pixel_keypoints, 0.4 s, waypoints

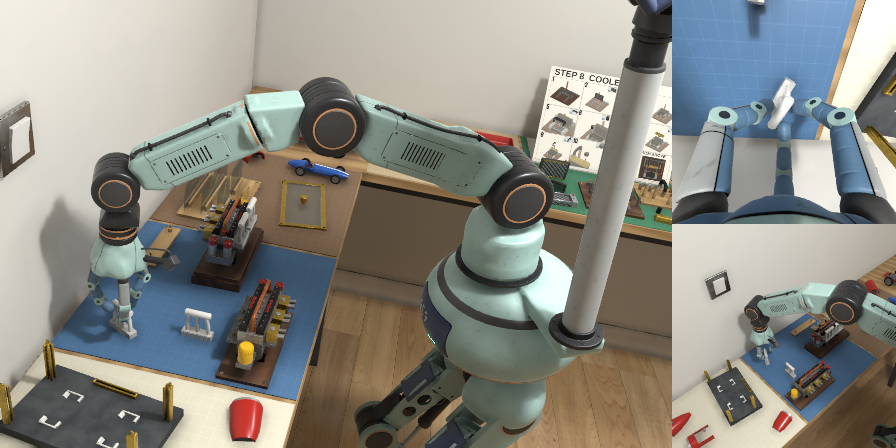R -379 146 1184, -14 84 52, -59 35 -73, 25, tips 0 -21 147, 18 10 147, -18 10 147. Base. Camera 851, 14 -84 -52

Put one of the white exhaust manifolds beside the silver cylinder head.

R284538500290617492281625508t500505499i493496499m509496499 B500500500
